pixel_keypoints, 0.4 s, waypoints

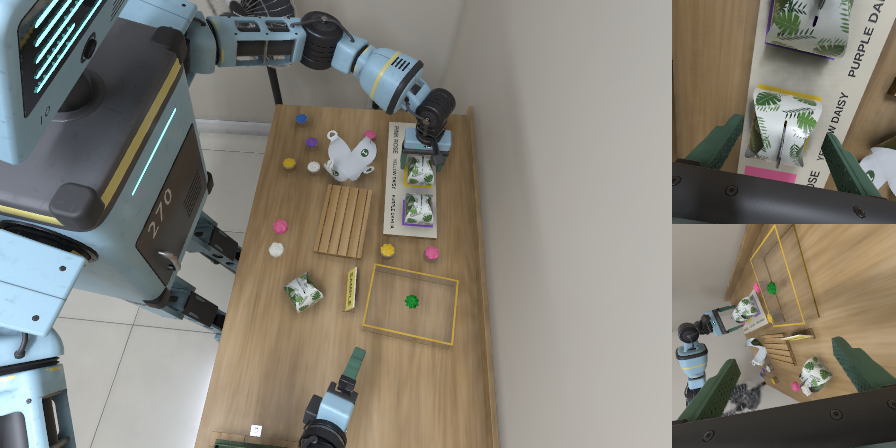R 28 274 701, 34 -40 85, -19 86 48, 100. L 232 -160 1062, 3 48 88, -99 -9 9, 86. Base. Camera 1735, -3 -47 -88

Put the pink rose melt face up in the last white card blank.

R491810499522690499508757500 L573359449549398461584416447 B500500500
